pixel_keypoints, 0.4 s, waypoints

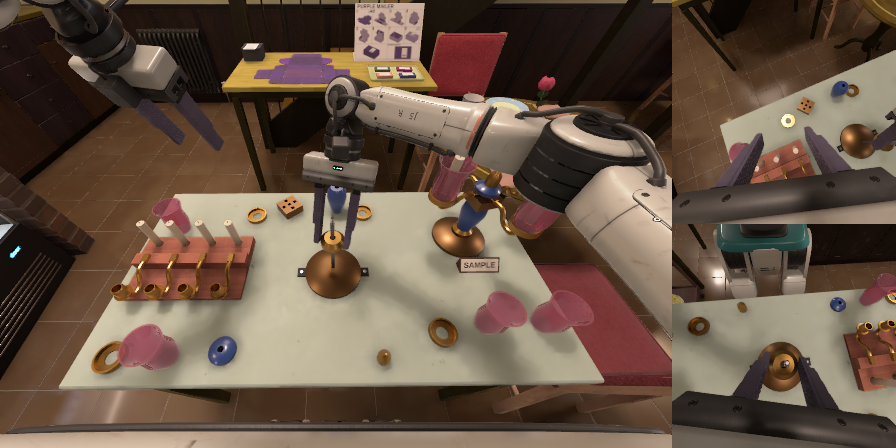R -7 31 502, -11 90 43, -97 -20 16, 51. L -268 -164 467, 10 32 94, 97 20 -17, 75. Base. Head 0 50. Camera 551, 0 -64 -77

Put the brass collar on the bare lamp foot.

R502476612509553603482543599 L308292500382377500340367500 B500500500
